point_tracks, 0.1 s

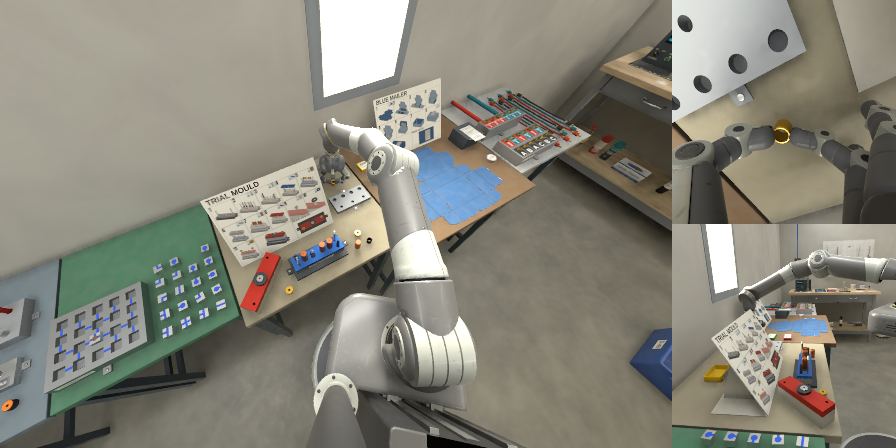R -17 -201 1089, 0 52 86, -100 0 0, 14, tips 0 -22 157, 30 96 176, 0 16 160, -30 95 176. Base. Camera 859, 0 -52 -85
0: (331.2, 163.2, 0.986)
1: (335.0, 181.6, 1.089)
2: (328.0, 181.6, 1.089)
3: (0.000, -0.022, 0.157)
4: (0.030, 0.096, 0.176)
5: (0.000, 0.016, 0.160)
6: (-0.030, 0.095, 0.176)
base: (0.000, 0.000, 0.000)

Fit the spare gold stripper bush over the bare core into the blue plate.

0: (330.8, 155.7, 0.944)
1: (333.3, 175.6, 1.046)
2: (329.0, 175.6, 1.046)
3: (0.000, -0.015, 0.154)
4: (0.030, 0.095, 0.176)
5: (0.000, 0.003, 0.153)
6: (-0.030, 0.094, 0.176)
